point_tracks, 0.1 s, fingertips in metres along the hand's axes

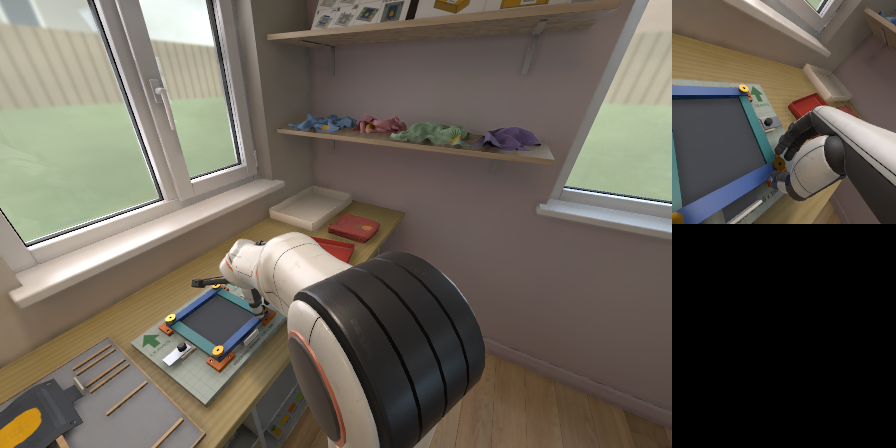R -220 243 764, -1 88 48, -13 -48 87, 30, tips 21 41 177, 34 92 178, 8 92 178, -14 57 94, -30 55 84. Base. Camera 1452, 0 -87 -49
0: (254.6, 273.3, 0.706)
1: (259.4, 311.6, 0.742)
2: (261.5, 298.9, 0.786)
3 thumb: (0.021, 0.041, 0.177)
4 index: (0.034, 0.092, 0.178)
5 middle: (0.008, 0.092, 0.178)
6 ring: (-0.014, 0.057, 0.094)
7 little: (-0.030, 0.055, 0.084)
base: (0.000, 0.000, 0.000)

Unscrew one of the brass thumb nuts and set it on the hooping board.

0: (254.3, 273.4, 0.707)
1: (257.3, 311.7, 0.743)
2: (263.4, 298.9, 0.786)
3 thumb: (0.021, 0.040, 0.177)
